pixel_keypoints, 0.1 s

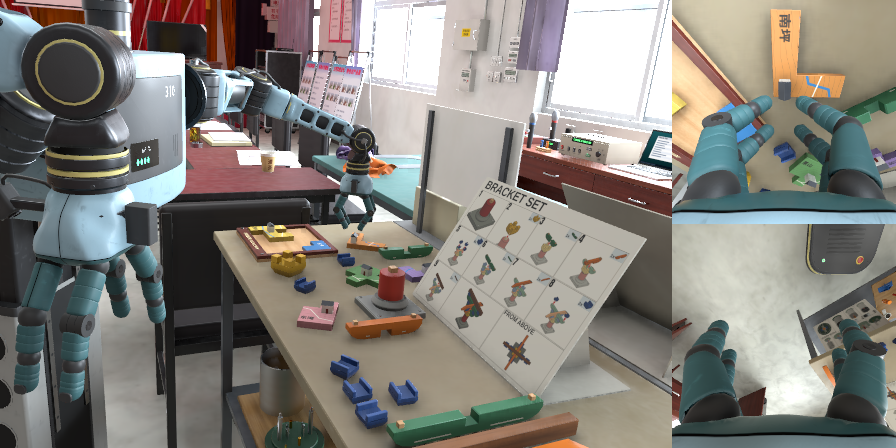R -201 97 488, -6 96 29, 19 -27 94, 112, tips 19 -66 131, 19 66 131, -19 66 131, -19 -66 131. L 47 -4 1509, -6 96 28, 98 11 -16, 24, tips 19 20 131, 19 -20 131, -19 -19 131, -19 20 131. Base. Camera 503, 6 -96 -29

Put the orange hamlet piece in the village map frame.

R256466500214729500304621500 L520434502526502501507498502t500503500i500497500m500496500r500503500 B500500500
